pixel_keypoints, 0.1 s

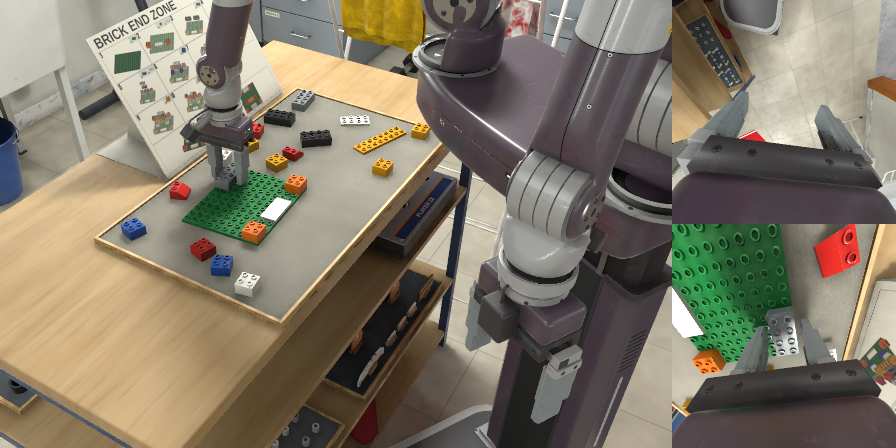R -206 -100 1399, -1 78 62, -91 -27 33, 46. L 178 149 733, -1 78 62, 49 55 -68, 94. Base. Camera 832, 1 -78 -62

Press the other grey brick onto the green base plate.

R388342500408429500379416500 L694589500
